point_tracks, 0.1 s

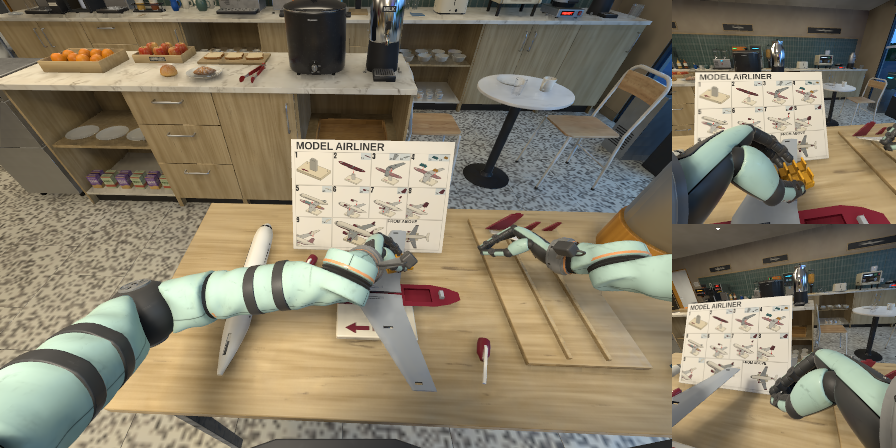R 313 54 596, -76 36 55, 17 -70 69, 0, tips 12 35 103, 19 42 105, 4 41 105. L 125 70 566, 69 40 60, 20 70 -69, 25, tips 13 -20 105, 18 -57 105, 4 -58 105. Base. Head 0 42. Camera 632, 0 -70 -71
0: (551.1, 228.8, 0.531)
1: (485.0, 252.3, 0.590)
2: (483.2, 245.1, 0.603)
3: (0.012, 0.035, 0.103)
4: (0.019, 0.042, 0.105)
5: (0.004, 0.041, 0.105)
10: (359.1, 235.7, 0.493)
11: (401.8, 267.3, 0.550)
12: (393.8, 249.6, 0.581)
13: (0.013, -0.020, 0.105)
14: (0.018, -0.057, 0.105)
15: (0.004, -0.058, 0.105)
base: (0.000, 0.000, 0.000)
head: (0.000, 0.733)

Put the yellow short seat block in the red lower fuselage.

0: (551.1, 228.8, 0.530)
1: (485.0, 252.3, 0.589)
2: (483.2, 245.1, 0.603)
3: (0.013, 0.038, 0.102)
4: (0.018, 0.040, 0.105)
5: (0.004, 0.040, 0.104)
10: (372.8, 245.5, 0.495)
11: (413.1, 276.6, 0.551)
12: (408.6, 263.9, 0.572)
13: (0.014, -0.030, 0.102)
14: (0.018, -0.049, 0.103)
15: (0.004, -0.055, 0.105)
